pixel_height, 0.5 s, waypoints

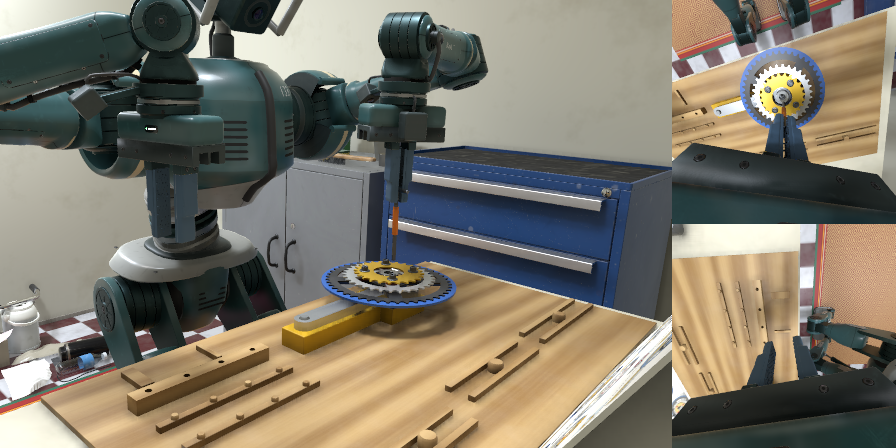R -170 152 598, 0 100 0, -85 0 53, 26. L 90 139 785, -1 100 0, 95 1 32, 4. Base. Camera 321, 1 23 97, 100 -4 0

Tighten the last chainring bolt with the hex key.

R172227169 L415192183501375504496 B500500500
